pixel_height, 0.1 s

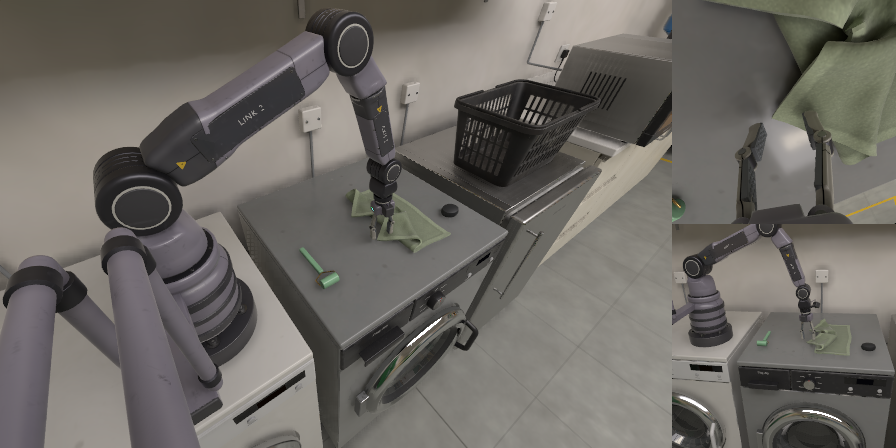R 123 540 592, 8 100 3, 93 -8 37, 38. Camera 575, 0 66 75, 100 0 0

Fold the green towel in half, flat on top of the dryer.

R381231029
